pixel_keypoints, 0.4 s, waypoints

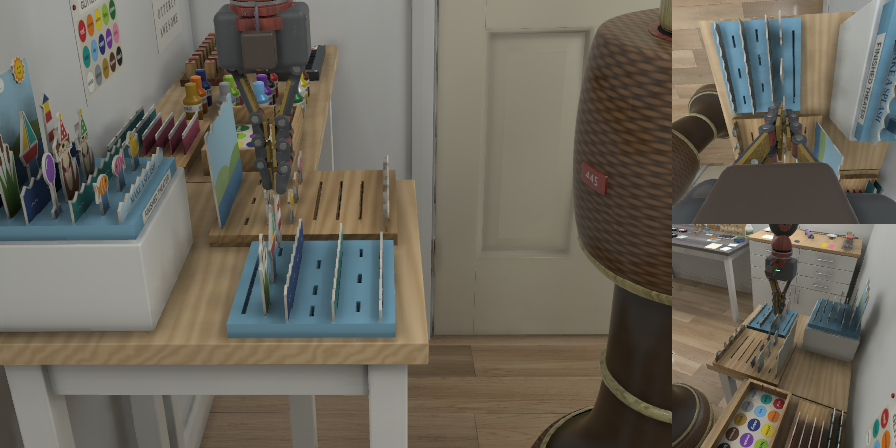R -67 -57 925, 4 90 43, -100 2 7, 2. Camera 1261, -4 -90 -43

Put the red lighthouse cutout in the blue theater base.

R431275506447433506432433505
